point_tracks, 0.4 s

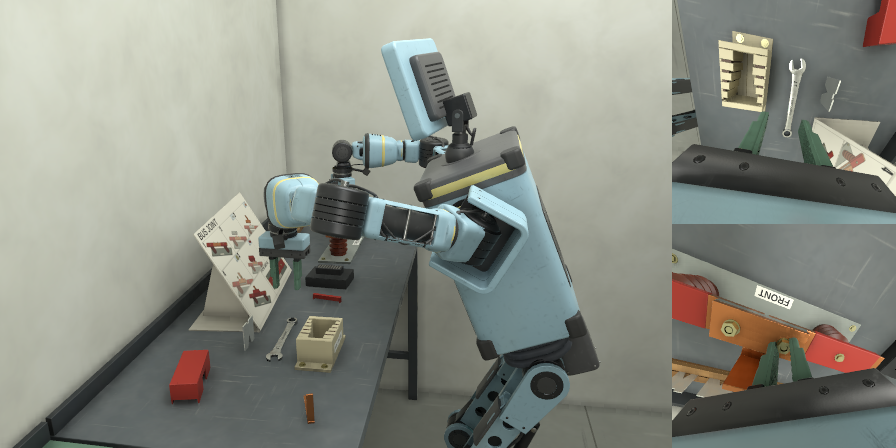R 26 -49 2164, 2 96 29, 37 26 -89, 17. L -117 141 1467, 3 95 30, -96 -5 27, 43. Base. Camera 724, -4 -96 -29
0: (341.6, 175.3, 2.130)
1: (340.4, 207.7, 2.181)
2: (344.3, 210.2, 2.148)
10: (282.9, 234.3, 1.432)
11: (273.5, 281.3, 1.476)
12: (298.4, 283.3, 1.459)
base: (0.000, 0.000, 0.000)

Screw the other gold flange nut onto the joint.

0: (341.7, 175.3, 2.130)
1: (339.6, 207.1, 2.187)
2: (345.1, 210.7, 2.141)
10: (282.9, 234.6, 1.432)
11: (273.5, 281.6, 1.476)
12: (298.4, 283.6, 1.459)
